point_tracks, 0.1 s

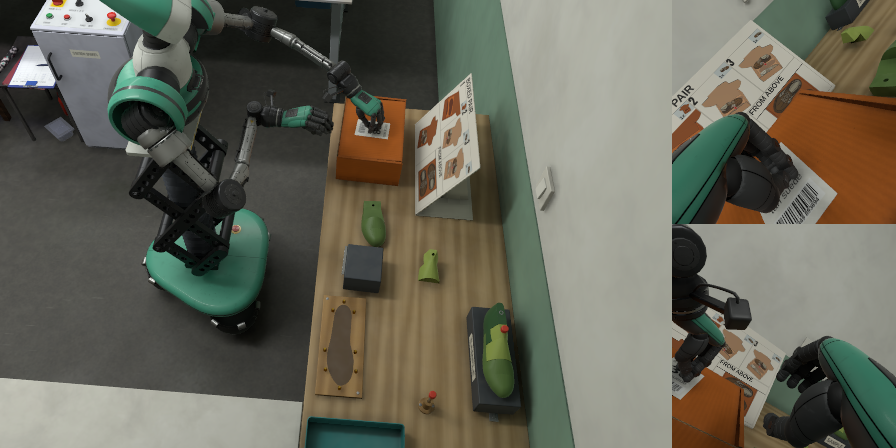R -37 -303 1782, 74 45 50, 66 -35 -66, 38, tips 15 20 125, 21 73 125, 4 73 125, -13 74 122, -28 76 109. L 120 -321 1915, 18 68 72, -80 -32 50, 0, tips 12 -46 119, 20 -44 123, 4 -49 123, -13 -51 121, -27 -53 109. Base. Camera 1513, 4 -57 -82
0: (294.1, 106.5, 1.722)
1: (317.5, 131.7, 1.801)
2: (329.3, 123.3, 1.762)
3: (0.015, 0.020, 0.125)
4: (0.021, 0.073, 0.125)
5: (0.004, 0.073, 0.125)
6: (-0.013, 0.074, 0.122)
7: (-0.028, 0.076, 0.109)
10: (365.3, 99.7, 1.829)
11: (367.8, 128.3, 1.920)
12: (372.7, 129.7, 1.910)
13: (0.012, -0.046, 0.119)
14: (0.020, -0.044, 0.123)
15: (0.004, -0.049, 0.123)
16: (-0.013, -0.051, 0.121)
17: (-0.027, -0.053, 0.109)
base: (0.000, 0.000, 0.000)

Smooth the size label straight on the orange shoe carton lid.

0: (294.5, 106.7, 1.722)
1: (317.9, 131.9, 1.801)
2: (329.8, 123.4, 1.763)
3: (0.015, 0.020, 0.124)
5: (0.003, 0.073, 0.125)
7: (-0.027, 0.076, 0.109)
10: (373.0, 101.2, 1.833)
11: (375.1, 129.5, 1.924)
12: (380.0, 130.9, 1.914)
13: (0.017, -0.061, 0.111)
14: (0.021, -0.035, 0.118)
15: (0.004, -0.043, 0.121)
